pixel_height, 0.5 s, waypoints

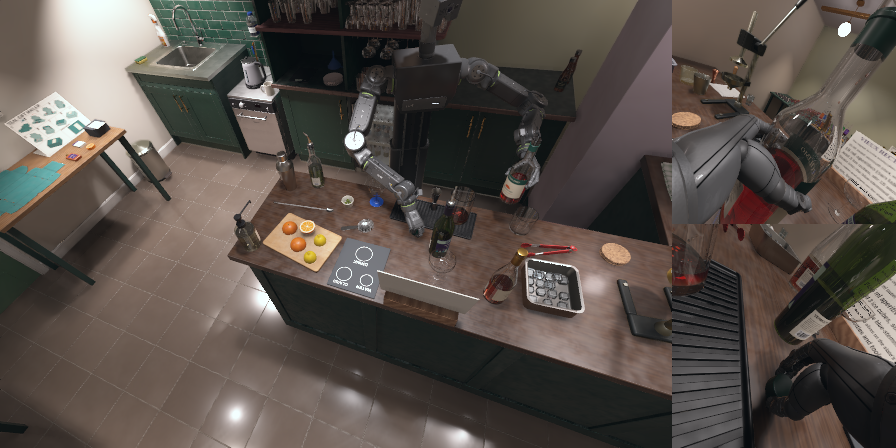R 234 1127 814, 0 100 0, 42 0 -91, 26, tips 13 18 104, 20 56 105, 5 57 105, -8 33 49, -18 33 44. L 585 871 836, -73 36 -58, -63 0 78, 70, tips 12 4 104, 16 -83 106, 3 -74 107, -12 -75 103, -23 -79 90. Base. Camera 1141, -8 79 61, 99 10 0

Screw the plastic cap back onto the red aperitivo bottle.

R417225051498502497485t501512497i499494498m500494498r500501499l500501499 L512183261491507486485t507442490i501527501m500519496r500506500l500500500 B500500500
